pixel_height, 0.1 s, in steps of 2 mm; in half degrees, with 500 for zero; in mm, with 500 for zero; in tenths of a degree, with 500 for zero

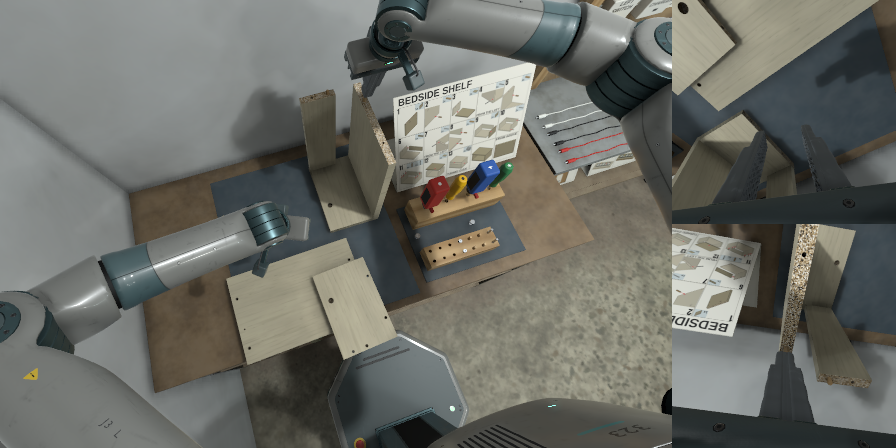R 72 585 533, -10 95 29, -95 0 -32, 0. L -113 776 282, 4 94 34, -99 0 11, 45. Base. Camera 1810, 0 94 35, 100 0 0

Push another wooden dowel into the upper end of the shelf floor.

R366090610 L289225517
